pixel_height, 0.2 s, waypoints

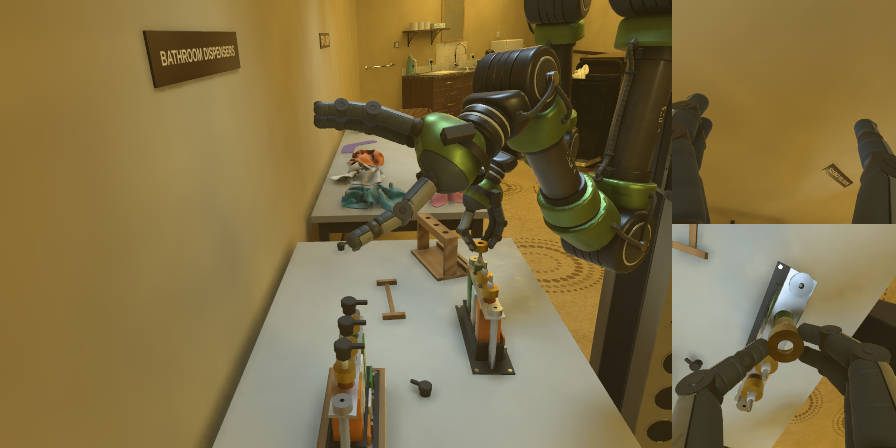R 292 443 944, 2 100 3, 91 -3 41, 24, tips 0 -21 144, 12 20 147, -12 19 146. L -1 132 472, -98 8 -19, 19 73 -66, 126, tips 0 75 145, 12 -74 147, -12 -74 147. Base. Camera 653, -2 37 93, 100 7 0

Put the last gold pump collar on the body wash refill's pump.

R479246197500500500486t500510497i500490497m500492497 L343172521500500500500 B499501500
